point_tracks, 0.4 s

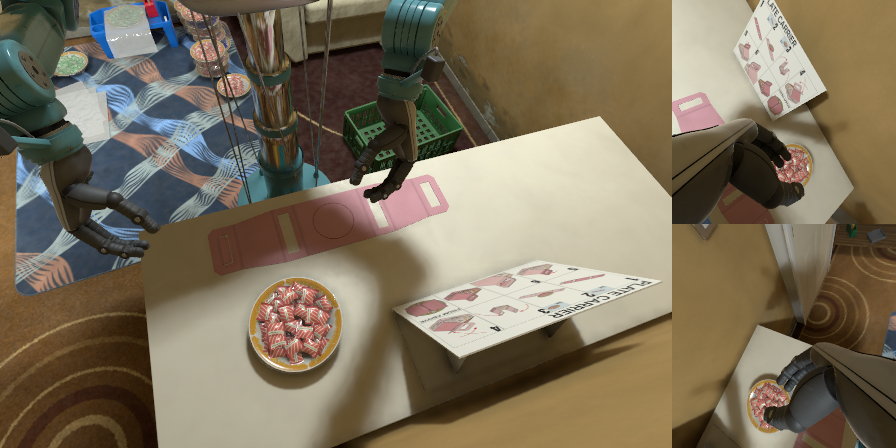R -268 18 486, 79 50 36, -61 63 48, 34, tips 15 22 124, 21 71 125, 4 71 125. L 47 -59 544, -63 77 4, -57 -42 -70, 34, tips 15 -23 125, 21 -71 125, 4 -71 125. Base. Camera 852, 5 -46 -89
0: (46.6, 190.1, 0.443)
1: (147.9, 224.1, 0.473)
2: (134.3, 247.8, 0.499)
3: (0.015, 0.022, 0.124)
4: (0.021, 0.071, 0.125)
5: (0.004, 0.071, 0.125)
10: (415.4, 123.6, 0.539)
11: (356.5, 175.8, 0.525)
12: (374.2, 193.2, 0.563)
13: (0.015, -0.023, 0.125)
14: (0.021, -0.071, 0.125)
15: (0.004, -0.071, 0.125)
base: (0.000, 0.000, 0.000)

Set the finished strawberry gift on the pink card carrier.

0: (45.8, 226.5, 0.398)
1: (159.2, 257.7, 0.428)
2: (147.7, 277.2, 0.461)
3: (0.015, 0.022, 0.125)
10: (426.9, 136.5, 0.489)
11: (367.9, 201.3, 0.481)
12: (383.5, 212.0, 0.525)
13: (0.015, -0.022, 0.125)
